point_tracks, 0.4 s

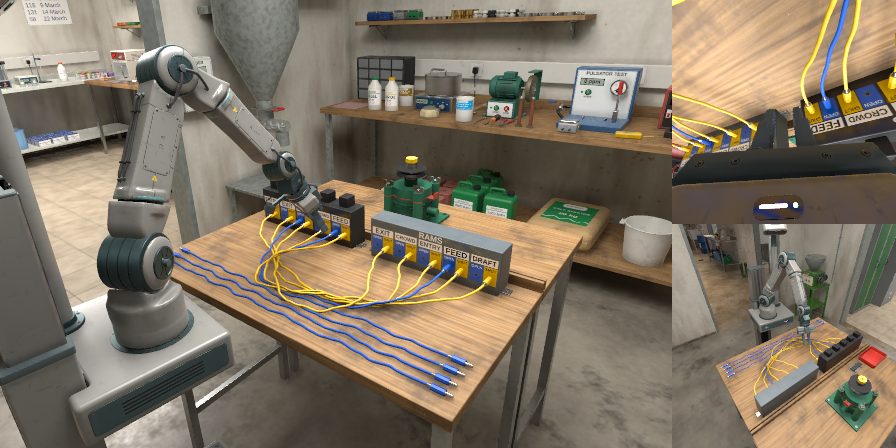R -41 5 1312, 46 68 56, -46 -36 81, 22. Base. Camera 664, -4 -91 -41
0: (299.0, 194.2, 1.245)
1: (323.8, 227.5, 1.295)
2: (317.2, 222.1, 1.330)
base: (0.000, 0.000, 0.000)

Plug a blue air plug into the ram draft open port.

0: (316.4, 202.3, 1.179)
1: (342.1, 239.8, 1.213)
2: (338.5, 233.0, 1.251)
